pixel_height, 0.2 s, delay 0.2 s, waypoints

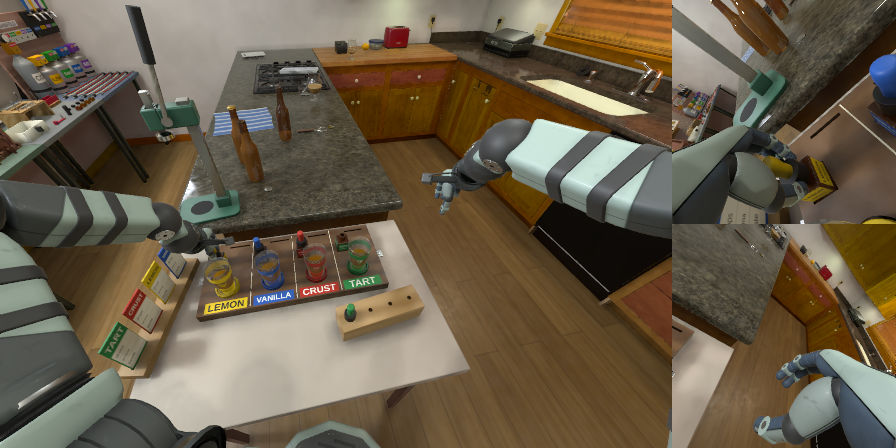R 258 390 457, 0 100 0, 22 0 98, 46, tips 12 10 104, 20 68 106, 6 68 106, -9 34 55. L -346 557 431, 0 100 -1, 37 -1 -93, 21, tips 13 -22 104, 20 -56 105, 5 -56 105, -9 -35 47. Base. Camera 641, 0 71 70, 100 0 0

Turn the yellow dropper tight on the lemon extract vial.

R441201251t500500500i500501500m500500500r500500500 L213252084501601500486t502483495i498509497m500508497r500500500 B500500500
